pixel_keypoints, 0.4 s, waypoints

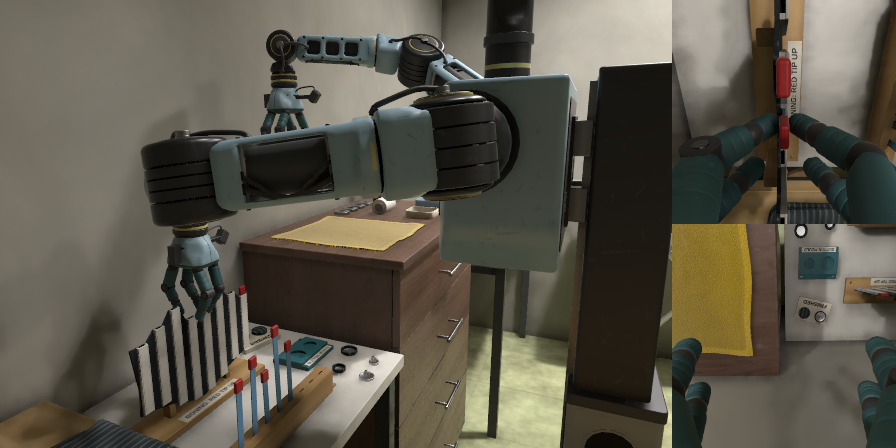R -114 -175 1113, 2 98 21, -46 19 -87, 112, tips 19 -66 131, 19 66 131, -19 66 131, -19 -66 131. L -248 148 857, 2 98 21, 89 8 -46, 4, tips 19 10 131, 19 -10 131, -19 -22 131, -19 23 131. Base. Camera 449, -2 -98 -21

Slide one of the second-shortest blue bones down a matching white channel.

R448306500 L360495485375598478354592492t500512500i500488500m500499500r500499500 B500500500
